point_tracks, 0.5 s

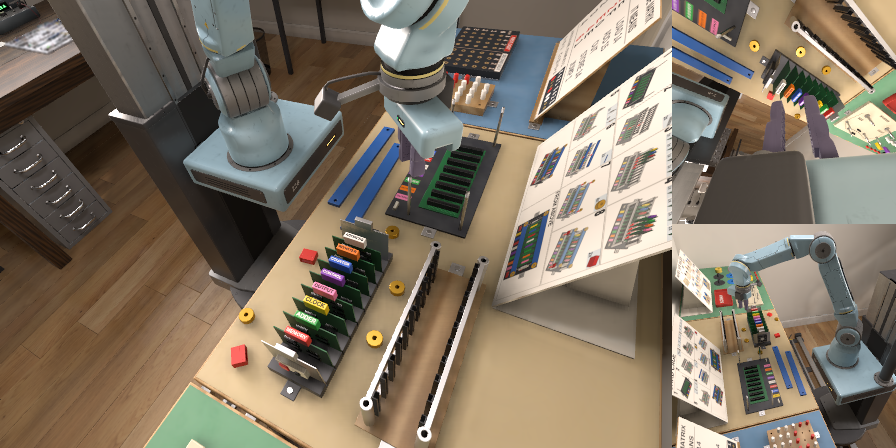R 90 -88 469, 11 64 76, 30 70 -64, 21. Base. Camera 567, -11 -64 -76
0: (411.2, 58.5, 0.378)
1: (400.4, 143.1, 0.482)
2: (414.2, 162.1, 0.456)
base: (0.000, 0.000, 0.000)

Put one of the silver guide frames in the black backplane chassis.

0: (407.2, 178.1, 0.391)
1: (391.3, 239.5, 0.492)
2: (418.1, 254.3, 0.473)
